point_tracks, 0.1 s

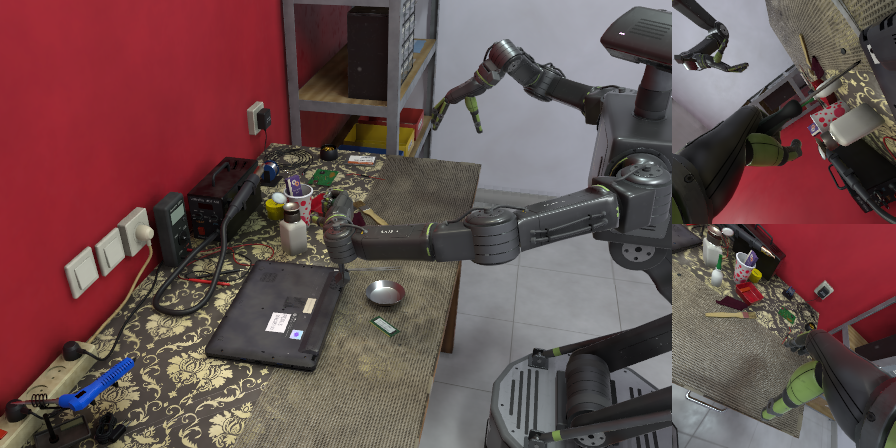R 327 -260 1695, 3 86 52, -96 -13 26, 96, tips 15 -12 123, 21 106 124, 4 106 125, -13 107 122, -28 104 102. L -46 -39 1446, -69 -28 66, -72 34 -61, 0, tips 34 -44 120, 20 -42 64, 5 -40 64, -10 -37 60, -23 -37 55. Camera 880, -2 -86 -52
0: (459.6, 83.1, 1.633)
1: (478.2, 128.2, 1.680)
2: (434.8, 124.5, 1.710)
3: (0.015, -0.012, 0.123)
4: (0.021, 0.106, 0.124)
5: (0.004, 0.106, 0.125)
6: (-0.013, 0.107, 0.122)
7: (-0.028, 0.104, 0.102)
10: (352.0, 220.9, 1.367)
11: (311.6, 207.6, 1.440)
12: (318.0, 204.8, 1.452)
13: (0.034, -0.044, 0.120)
14: (0.020, -0.042, 0.064)
15: (0.005, -0.040, 0.064)
16: (-0.010, -0.037, 0.060)
17: (-0.023, -0.037, 0.055)

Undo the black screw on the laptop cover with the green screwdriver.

0: (459.7, 83.0, 1.633)
1: (478.2, 128.1, 1.680)
2: (434.8, 124.4, 1.710)
10: (351.4, 220.4, 1.367)
11: (311.4, 207.0, 1.441)
12: (317.9, 204.1, 1.453)
14: (0.021, -0.043, 0.063)
15: (0.005, -0.040, 0.063)
16: (-0.011, -0.039, 0.057)
17: (-0.021, -0.037, 0.054)
